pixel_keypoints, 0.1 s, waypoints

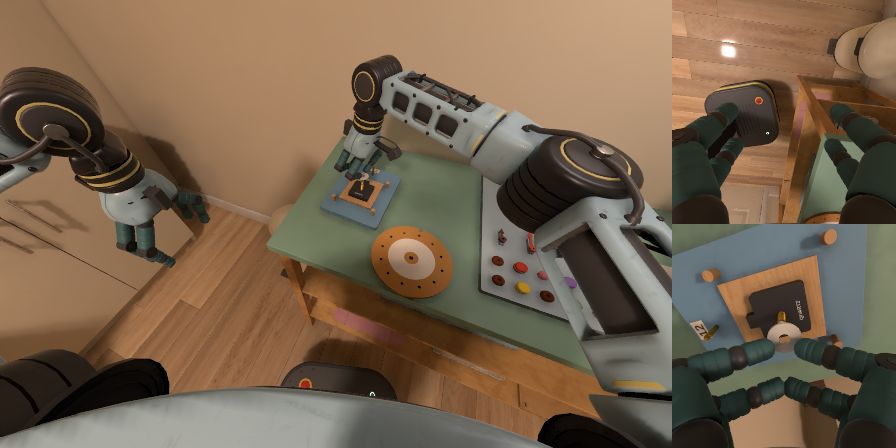R 51 -130 574, -9 53 84, -66 60 -45, 13, tips 19 -14 109, 19 15 109, -19 6 108, -19 -6 108. L -284 20 404, 0 60 80, 28 -77 58, 79, tips 19 47 131, 19 -48 131, -19 -48 131, -19 48 131. Base. Camera 454, 0 -60 -80

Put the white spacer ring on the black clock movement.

R528362508521420502517425512t500503498i500496498m500498499r500502499 L294442500359486496324548504t500500500i500500500m500500500r500500500 B500500500
